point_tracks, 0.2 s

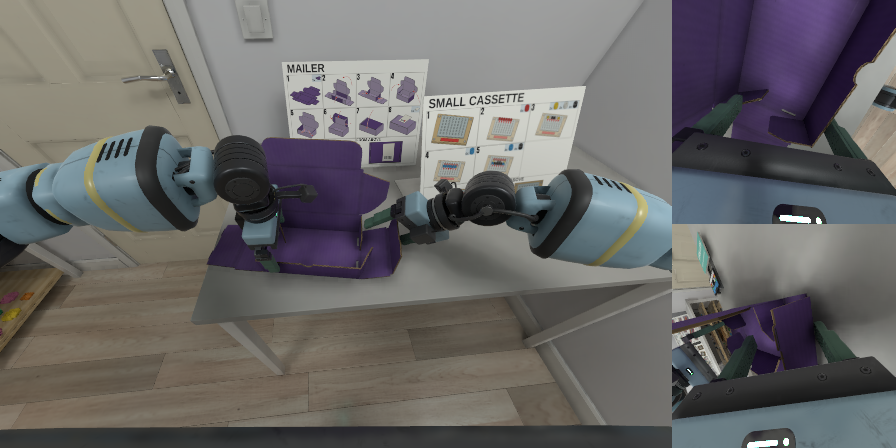R 105 20 503, -66 29 69, 73 48 49, 81. L -128 38 485, 0 53 85, 5 84 -53, 110. Base. Camera 449, 0 -67 -74
0: (433.7, 214.6, 0.419)
1: (367.2, 220.9, 0.478)
2: (395.5, 241.6, 0.527)
10: (259.5, 207.6, 0.384)
11: (272.5, 269.3, 0.451)
12: (278.1, 215.6, 0.520)
base: (0.000, 0.000, 0.000)

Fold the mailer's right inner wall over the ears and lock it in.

0: (436.3, 218.6, 0.417)
1: (369.6, 221.6, 0.480)
2: (397.4, 243.2, 0.527)
10: (260.5, 209.7, 0.390)
11: (272.7, 271.7, 0.453)
12: (278.7, 219.0, 0.526)
